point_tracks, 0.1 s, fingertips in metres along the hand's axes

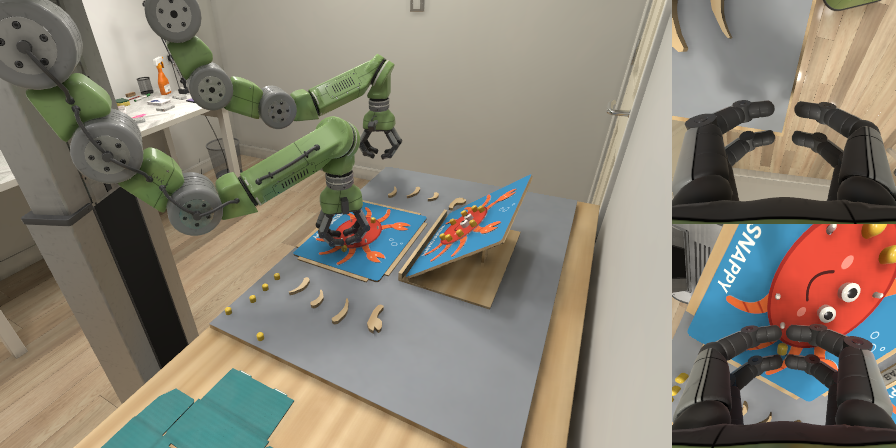R 18 40 971, 6 85 53, 98 -15 12, 4, tips 18 -9 131, 18 10 131, -18 8 130, -18 -10 130. L 135 -208 1280, 7 85 52, -93 -14 35, 19, tips 18 17 131, 18 -17 131, -18 -17 130, -18 17 130. Base. Camera 580, -6 -85 -53
0: (339.7, 195.1, 0.908)
1: (337.8, 241.0, 0.970)
2: (347.6, 239.4, 0.972)
3 thumb: (0.018, -0.009, 0.131)
4 index: (0.018, 0.010, 0.131)
5 middle: (-0.018, 0.008, 0.130)
6 ring: (-0.018, -0.010, 0.130)
10: (378.2, 117.7, 1.217)
11: (372.6, 155.3, 1.287)
12: (384.8, 156.4, 1.273)
13 thumb: (0.018, 0.017, 0.131)
14 index: (0.018, -0.017, 0.131)
15 middle: (-0.018, -0.017, 0.130)
16 ring: (-0.018, 0.017, 0.130)
base: (0.000, 0.000, 0.000)

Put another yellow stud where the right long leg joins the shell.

0: (339.7, 195.7, 0.909)
1: (338.5, 241.4, 0.971)
2: (346.8, 240.1, 0.973)
3 thumb: (0.018, -0.006, 0.131)
4 index: (0.018, 0.005, 0.131)
5 middle: (-0.018, 0.004, 0.130)
6 ring: (-0.018, -0.005, 0.130)
10: (378.2, 117.7, 1.217)
11: (372.7, 155.3, 1.287)
12: (384.7, 156.3, 1.273)
14 index: (0.018, -0.017, 0.130)
15 middle: (-0.018, -0.018, 0.130)
16 ring: (-0.018, 0.016, 0.130)
